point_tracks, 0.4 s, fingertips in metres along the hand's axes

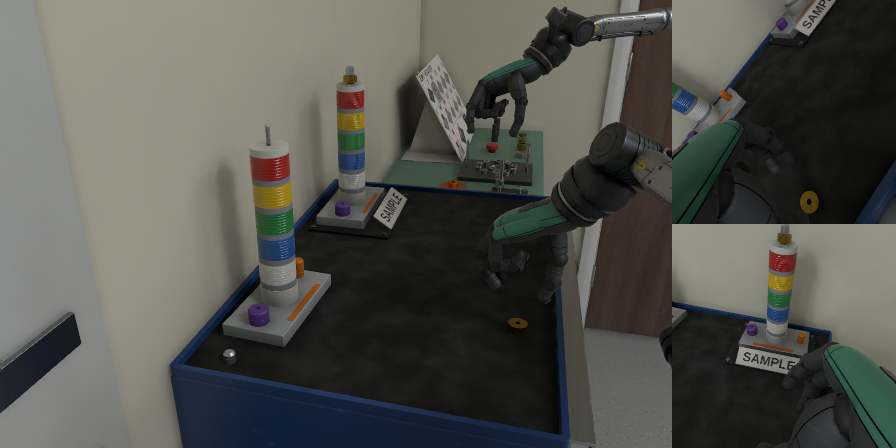R 280 -172 1071, -18 98 -6, -91 -14 39, 39, tips 15 9 125, 15 84 126, 6 44 74, -10 40 66, -21 39 59. L 237 77 766, 2 91 41, 76 26 -60, 47, tips 15 -16 125, 24 -78 126, 6 -78 125, -10 -40 66, -22 -39 60. Base. Camera 461, -3 -91 -41
0: (502.2, 62.1, 1.078)
1: (508.3, 128.2, 1.060)
2: (474.7, 125.5, 1.083)
3 thumb: (0.015, 0.009, 0.125)
4 index: (0.015, 0.084, 0.126)
5 middle: (0.006, 0.044, 0.074)
6 ring: (-0.010, 0.040, 0.066)
7 little: (-0.021, 0.039, 0.059)
10: (530.9, 195.9, 0.717)
11: (545.4, 291.4, 0.746)
12: (496.1, 274.9, 0.787)
13 thumb: (0.015, -0.016, 0.125)
14 index: (0.024, -0.078, 0.126)
15 middle: (0.006, -0.078, 0.125)
16 ring: (-0.010, -0.040, 0.066)
17 little: (-0.022, -0.039, 0.060)
base: (0.000, 0.000, 0.000)

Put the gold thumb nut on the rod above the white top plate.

0: (502.5, 61.6, 1.072)
1: (508.7, 128.2, 1.054)
2: (474.9, 125.5, 1.077)
5 middle: (0.007, 0.044, 0.074)
10: (530.9, 198.4, 0.712)
11: (545.5, 294.2, 0.742)
12: (495.8, 277.2, 0.782)
14 index: (0.024, -0.078, 0.125)
17 little: (-0.021, -0.039, 0.060)
base: (0.000, 0.001, 0.000)
